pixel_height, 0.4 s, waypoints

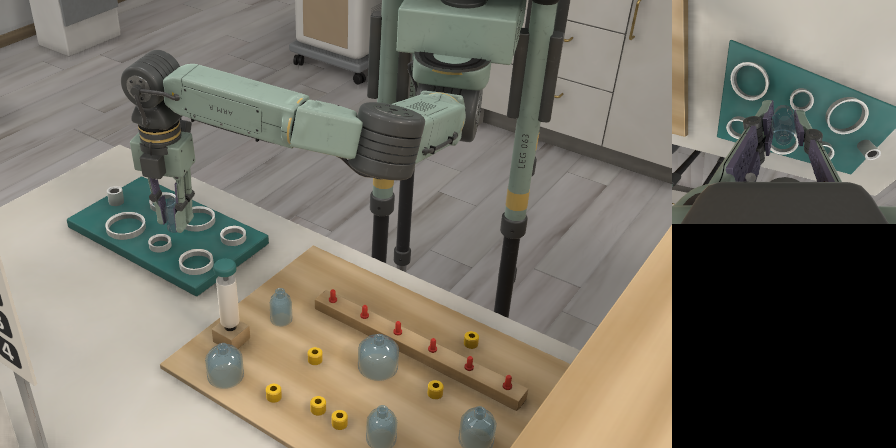R -267 795 1141, 1 100 1, -96 1 29, 26. Camera 883, 0 58 81, 100 0 0

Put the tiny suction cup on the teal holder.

R154219072499500502475
